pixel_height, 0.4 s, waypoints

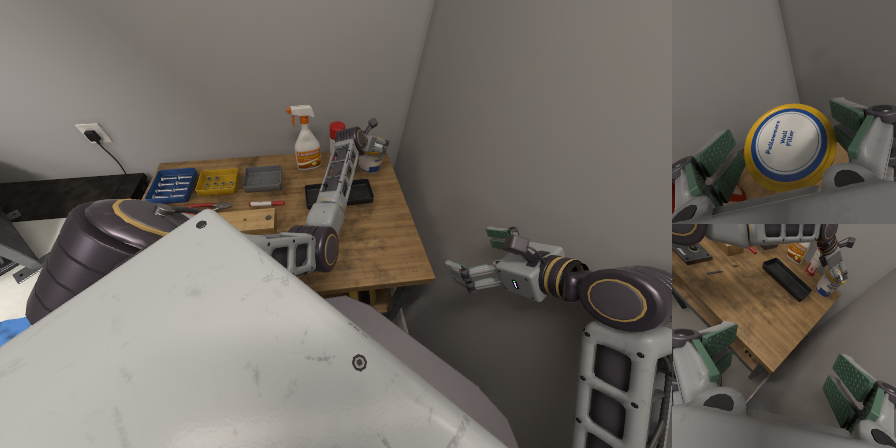R 286 446 256, -33 68 65, 81 -15 57, 112. L 146 572 842, 45 52 73, 85 0 -52, 111. Camera 699, 0 80 60, 100 0 0

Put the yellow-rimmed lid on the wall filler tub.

R470253253500500500500 L372141126504500498501
